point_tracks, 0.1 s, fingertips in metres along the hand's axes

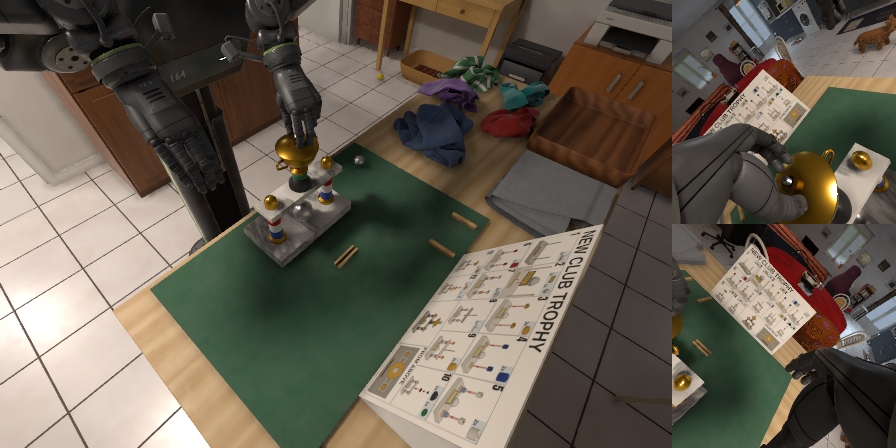R -205 -91 443, -10 58 81, 77 56 -31, 81, tips 13 -13 102, 18 92 103, 3 92 104, -11 92 101, -23 89 85. L -75 -167 585, -4 62 78, -55 -67 51, 34, tips 13 -16 105, 20 -63 105, 5 -62 105, -8 -34 53, -18 -33 48. Base. Camera 657, 3 -61 -79
0: (161.6, 80.2, 0.346)
1: (170.4, 142.9, 0.459)
2: (214.5, 177.9, 0.428)
3 thumb: (0.013, -0.013, 0.102)
4 index: (0.018, 0.092, 0.103)
5 middle: (0.003, 0.092, 0.104)
6 ring: (-0.011, 0.092, 0.101)
7 little: (-0.023, 0.089, 0.085)
10: (290.3, 71.0, 0.491)
11: (288.4, 127.6, 0.598)
12: (302.2, 142.6, 0.571)
13 thumb: (0.013, -0.016, 0.105)
14 index: (0.020, -0.063, 0.105)
15 middle: (0.005, -0.062, 0.105)
16 ring: (-0.008, -0.034, 0.053)
17 little: (-0.018, -0.033, 0.048)
base: (0.000, 0.000, 0.000)

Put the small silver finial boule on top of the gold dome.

0: (161.6, 80.2, 0.346)
1: (170.4, 142.9, 0.459)
2: (214.4, 177.9, 0.428)
3 thumb: (0.013, -0.014, 0.101)
4 index: (0.018, 0.092, 0.102)
7 little: (-0.024, 0.090, 0.084)
10: (295.7, 59.6, 0.482)
11: (292.8, 119.1, 0.590)
12: (307.2, 134.0, 0.562)
13 thumb: (0.013, -0.015, 0.105)
16 ring: (-0.008, -0.034, 0.056)
17 little: (-0.017, -0.033, 0.050)
